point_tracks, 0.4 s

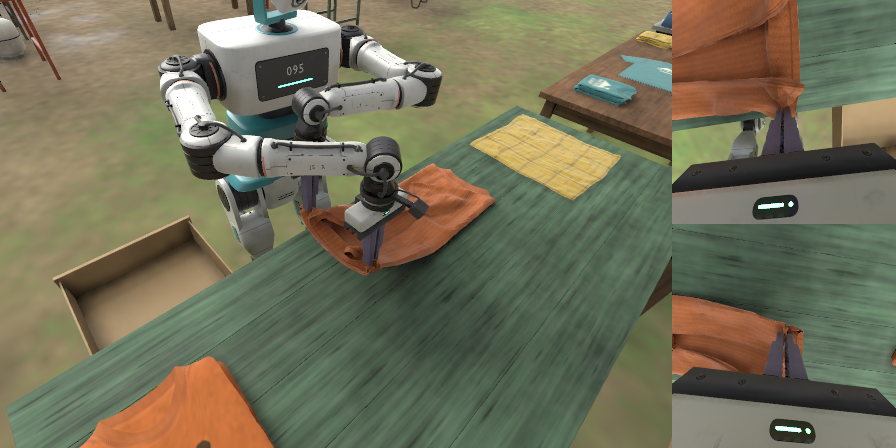R 76 73 778, -1 71 71, -74 47 -48, 5. L -67 -49 888, -6 73 68, -74 43 -52, 3. Base. Camera 1544, 4 -70 -71
0: (374.3, 217.2, 0.693)
1: (373.3, 253.2, 0.784)
2: (365.4, 259.0, 0.772)
10: (308.8, 163.3, 0.806)
11: (304.9, 205.2, 0.882)
12: (311.9, 201.6, 0.894)
base: (0.000, 0.000, 0.000)

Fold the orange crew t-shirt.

0: (379.7, 197.0, 0.653)
1: (380.3, 237.2, 0.744)
2: (371.6, 243.8, 0.731)
10: (310.9, 142.7, 0.769)
11: (306.4, 188.9, 0.842)
12: (312.8, 186.0, 0.853)
